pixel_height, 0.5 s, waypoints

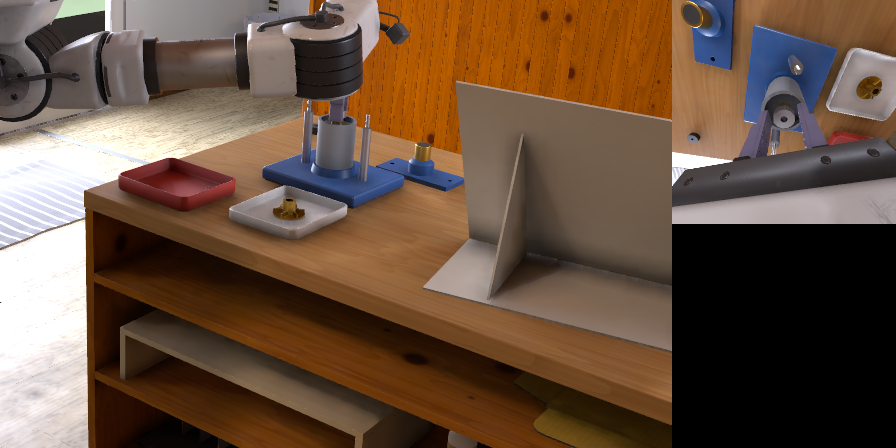R 39 486 1662, -1 100 0, -16 0 -99, 35. Base. Camera 608, 3 38 93, 100 -7 0

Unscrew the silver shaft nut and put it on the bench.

R338108123499636500500 B500500500
